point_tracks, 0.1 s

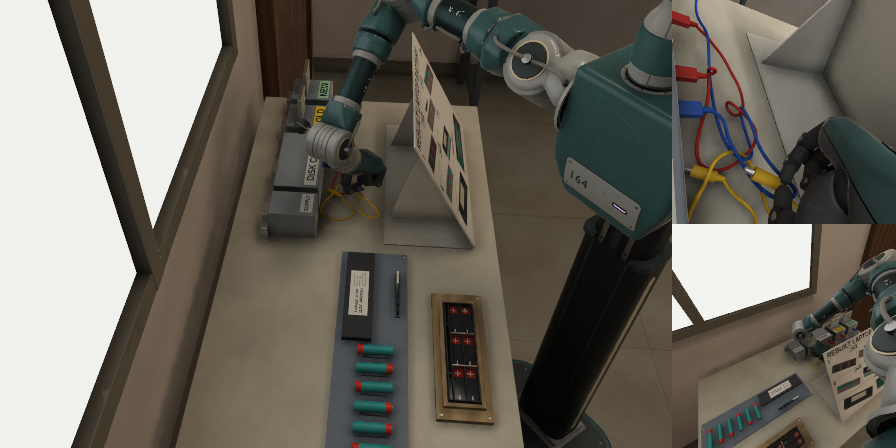R 49 -76 1421, -2 69 73, 72 -49 49, 0, tips 17 36 106, 19 52 108, 7 44 66, -10 42 59, -21 40 53. Base. Camera 1012, 1 -70 -71
0: (360.1, 145.8, 1.333)
1: (354.0, 190.4, 1.416)
2: (360.4, 186.1, 1.425)
3: (0.017, 0.036, 0.106)
4: (0.019, 0.052, 0.108)
5: (0.007, 0.044, 0.066)
6: (-0.010, 0.042, 0.059)
7: (-0.021, 0.040, 0.053)
base: (0.000, 0.000, 0.000)

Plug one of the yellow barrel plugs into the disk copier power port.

0: (356.1, 145.8, 1.334)
1: (350.5, 191.0, 1.415)
2: (355.4, 185.9, 1.427)
3: (0.018, 0.041, 0.104)
4: (0.020, 0.048, 0.106)
5: (0.007, 0.045, 0.066)
6: (-0.010, 0.042, 0.058)
7: (-0.021, 0.041, 0.053)
